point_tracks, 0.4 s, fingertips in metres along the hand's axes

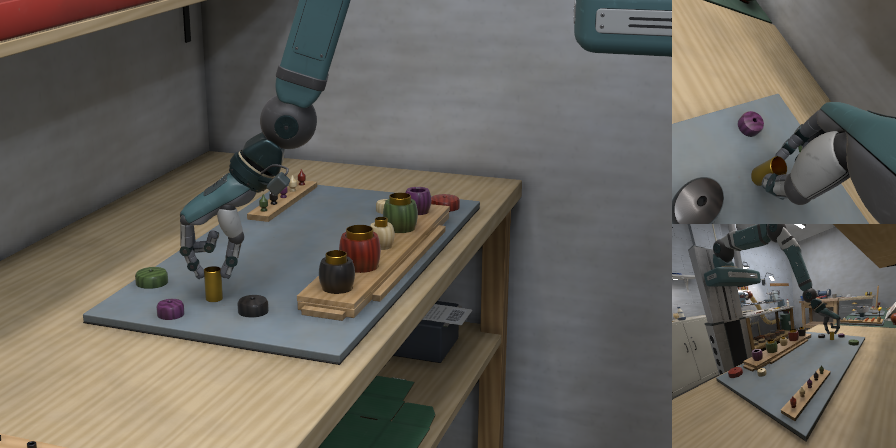R -173 63 1557, 2 94 33, -100 1 4, 10, tips 15 28 124, 16 63 125, 6 44 72. Base. Camera 623, -2 -95 -33
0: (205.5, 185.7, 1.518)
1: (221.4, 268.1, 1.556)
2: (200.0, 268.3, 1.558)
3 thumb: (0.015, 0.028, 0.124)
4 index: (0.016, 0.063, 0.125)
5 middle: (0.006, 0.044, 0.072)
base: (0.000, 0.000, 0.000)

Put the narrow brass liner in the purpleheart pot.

0: (205.3, 182.9, 1.516)
1: (217.6, 265.5, 1.555)
2: (203.3, 265.6, 1.556)
3 thumb: (0.015, 0.038, 0.122)
4 index: (0.016, 0.054, 0.123)
5 middle: (0.007, 0.044, 0.067)
base: (0.000, 0.000, 0.001)
